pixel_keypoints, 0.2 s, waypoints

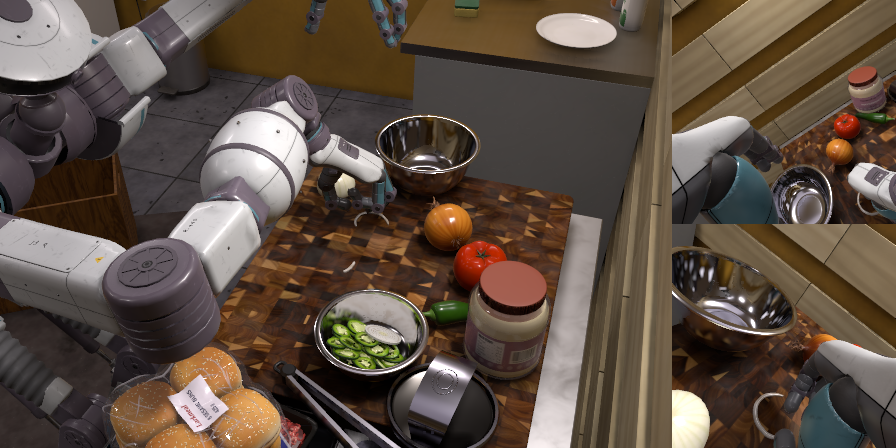R 39 -22 1353, 2 77 64, 99 8 -13, 10, tips 24 37 133, 26 80 135, 8 54 93. L 26 -327 1261, 2 77 64, -94 -20 27, 119, tips 21 14 152, 30 -130 154, 6 -130 154. Camera 920, -2 -77 -64

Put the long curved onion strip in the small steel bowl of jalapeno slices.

R520410514510489513529491513t500499500i500500500m500500500 L514121500
